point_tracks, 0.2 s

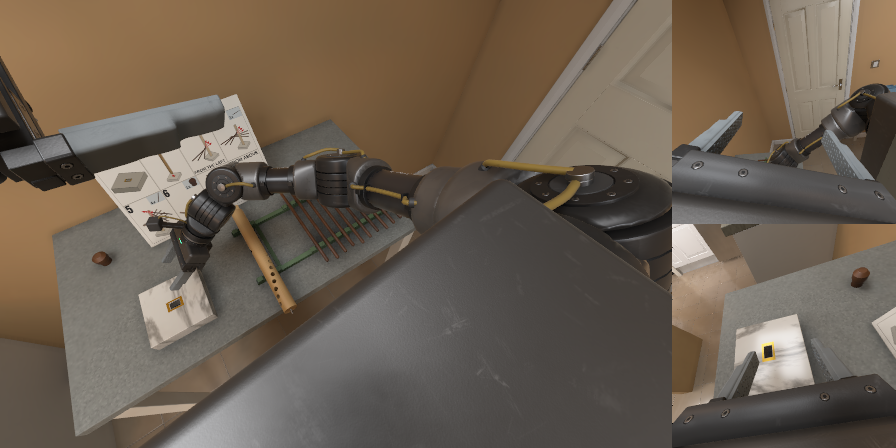R -398 116 663, -62 71 34, -53 -70 48, 73. L -110 -115 164, 76 -44 48, 52 85 -5, 110. Base. Head -37 58. Camera 733, 0 -53 -85
0: (193.3, 236.7, 0.623)
1: (175.8, 286.4, 0.641)
2: (166.6, 256.2, 0.686)
10: (-179.3, 64.1, 0.107)
11: (205.1, 122.1, 0.161)
12: (99.8, -54.7, 0.168)
base: (0.000, 0.000, 0.000)
head: (-0.648, 1.014)

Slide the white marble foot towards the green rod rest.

0: (190.3, 246.0, 0.636)
1: (174.1, 293.7, 0.658)
2: (164.1, 263.5, 0.700)
10: (-178.5, 63.9, 0.107)
11: (205.6, 122.0, 0.161)
12: (100.2, -54.9, 0.168)
